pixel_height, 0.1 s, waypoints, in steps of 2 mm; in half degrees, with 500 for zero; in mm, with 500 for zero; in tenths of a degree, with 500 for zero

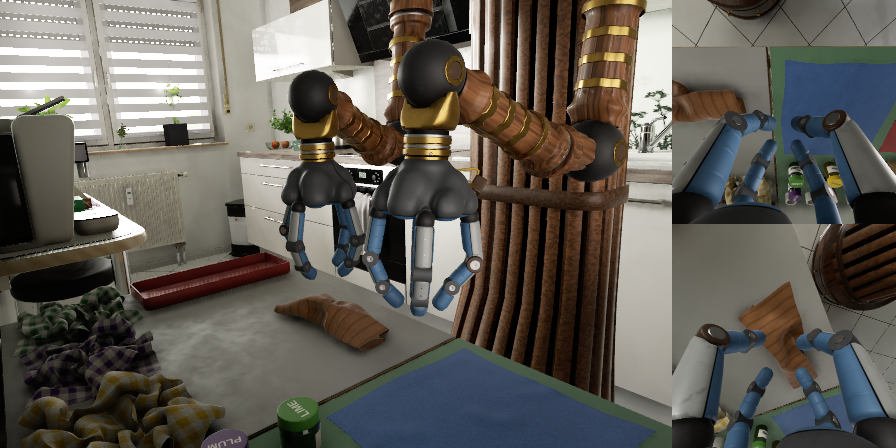R -33 240 769, 0 100 0, 81 0 -59, 68, tips 0 -48 179, 38 0 179, 0 39 179, -38 0 179. L 97 230 572, -8 99 -6, 99 7 -15, 36, tips 0 28 179, 28 0 179, 0 -28 179, -28 0 179. Base. Camera 1100, -1 22 98, 100 5 0

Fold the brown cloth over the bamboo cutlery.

R323262430499507501479t500512500i493500500m500489499r507500500 L415294434500500500499t500500500i500500500m499501500r500500500 B500500500
